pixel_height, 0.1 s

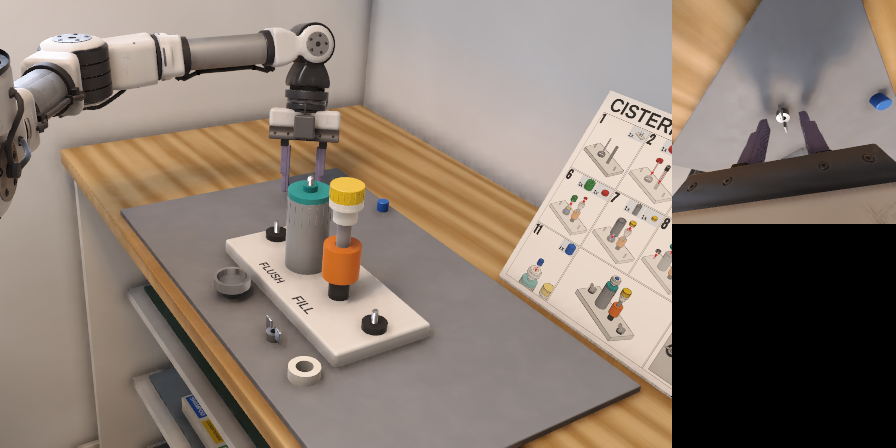R -19 557 1172, 0 95 -31, 100 0 -1, 42. Base. Camera 595, 3 47 88, 100 -7 0

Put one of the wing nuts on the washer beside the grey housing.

R300185038500500500460 B500500500
